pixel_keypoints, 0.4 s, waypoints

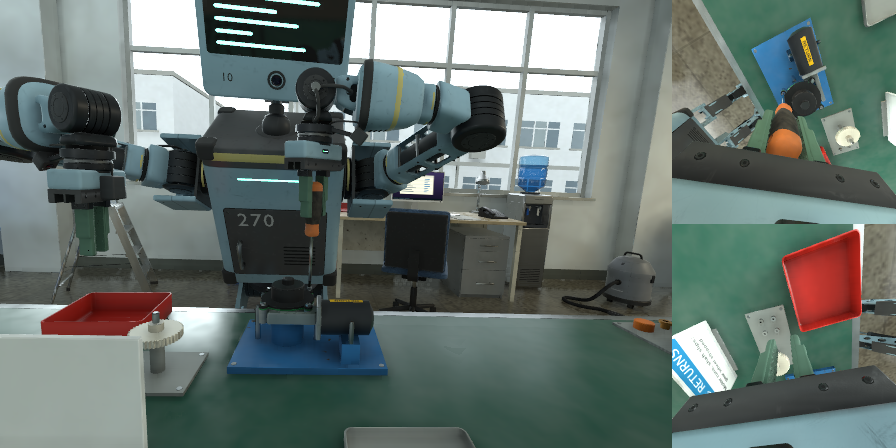R -389 35 546, -4 99 14, -3 -14 99, 19. L -42 -26 630, -3 99 15, -56 10 -82, 32. Base. Camera 318, 4 -99 -15

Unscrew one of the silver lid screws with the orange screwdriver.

L478379502478478521476476483 B500500500
